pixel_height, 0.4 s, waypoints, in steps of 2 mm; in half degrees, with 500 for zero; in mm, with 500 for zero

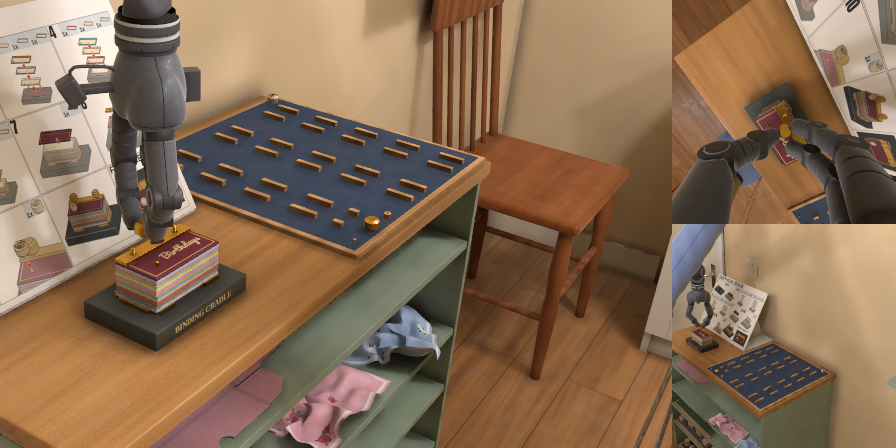R -157 434 823, 0 100 -1, -41 1 91, 10, tips 0 -17 176, 15 18 178, -15 13 178. Camera 1346, 3 46 89, 100 -7 0

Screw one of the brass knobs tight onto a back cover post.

R146217455500500500490t500503499i500495499m500500500
